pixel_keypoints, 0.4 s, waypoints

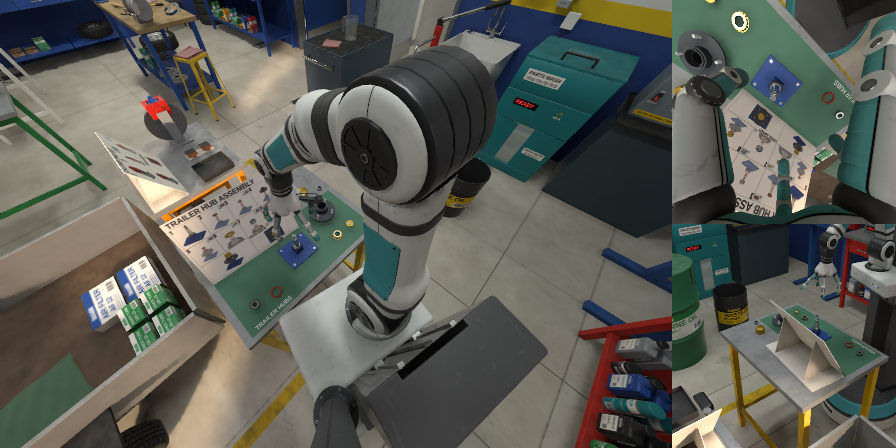R -148 -13 740, 0 55 84, -85 44 -29, 128, tips 0 -73 147, 113 -36 129, 42 58 147, -42 58 147, -113 -36 129. Base. Camera 894, 0 -55 -84

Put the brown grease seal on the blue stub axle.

R441504552463520539432544551t500511500i500500500m489486500r511486500l500500500
